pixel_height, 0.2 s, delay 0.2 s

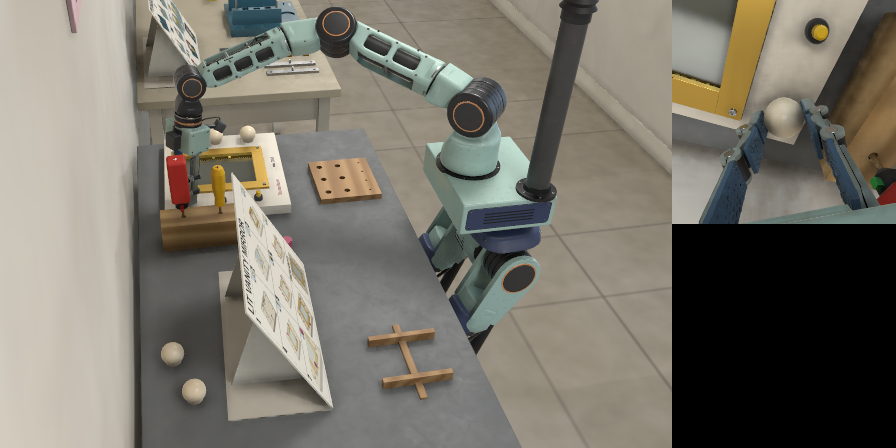R -332 1045 1526, -10 99 -11, 72 0 -69, 42. Base. Camera 1109, 2 59 80, 100 -3 0

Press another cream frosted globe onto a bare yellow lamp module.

R184193059500500500490
